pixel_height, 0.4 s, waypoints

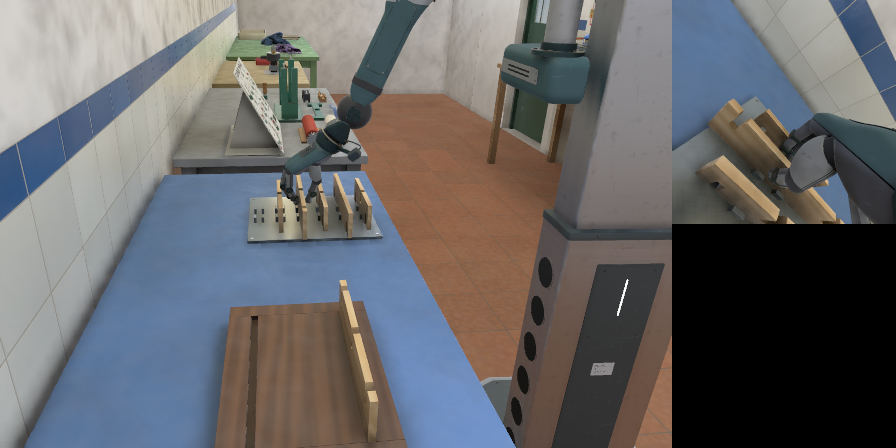R -71 451 1150, -2 99 16, -99 0 -12, 12, tips 15 32 124, 21 59 125, 4 60 125. Base. Camera 507, 1 41 91, 100 -2 0

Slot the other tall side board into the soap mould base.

R301197056500500500488t500504500i500495499m500496499 B500500500
